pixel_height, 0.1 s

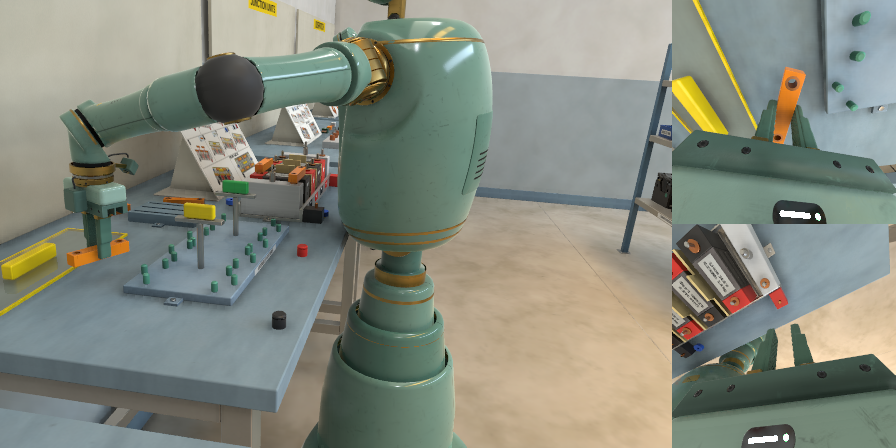R 34 166 1668, 1 100 0, 40 0 92, 20. L -395 339 855, -1 100 0, 83 1 -56, 21. Base. Camera 397, 2 30 95, 100 -5 0

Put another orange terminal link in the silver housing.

R343113230 L097238075500500500489 B500500500
